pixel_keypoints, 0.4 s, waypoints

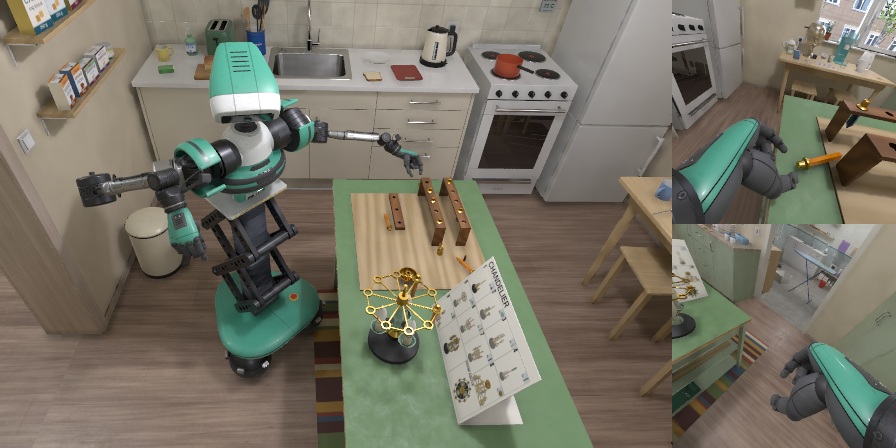R -366 76 1222, 21 66 72, 29 66 -69, 16, tips 15 25 125, 15 68 125, 6 44 74, -10 40 66, -21 38 59. L 380 -241 2095, 27 96 -3, -91 25 -32, 19, tips 15 -23 124, 15 -71 125, 6 -44 74, -10 -40 66, -22 -39 59. Base. Camera 1278, 4 -73 -68

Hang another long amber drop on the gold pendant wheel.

R348496500367535498368545502t500500500i500499500m500500500l500500500 L574398499579435500584434498t500501500i500500500m500501500r500500500l501500500 B500500500
